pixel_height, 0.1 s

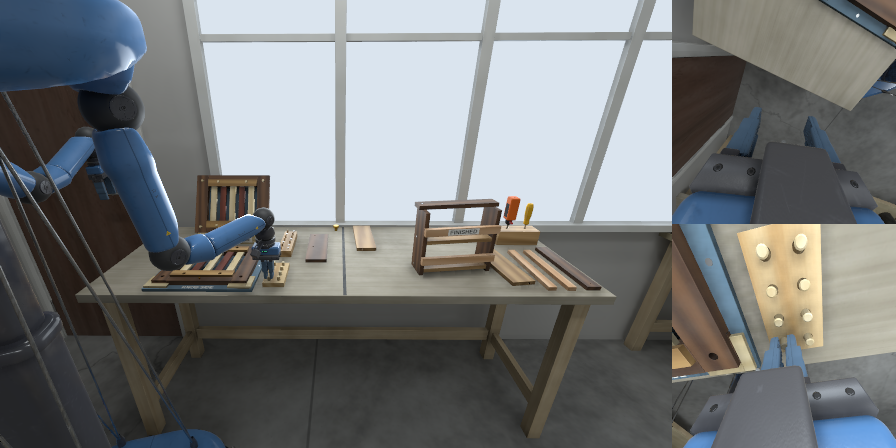R -251 606 976, 0 100 0, 100 0 0, 10. L -924 357 1187, 0 100 6, 23 6 -97, 63. Base. Camera 648, 0 38 92, 100 0 0

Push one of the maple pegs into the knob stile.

R268272048500500500490 L107193291 B500500500
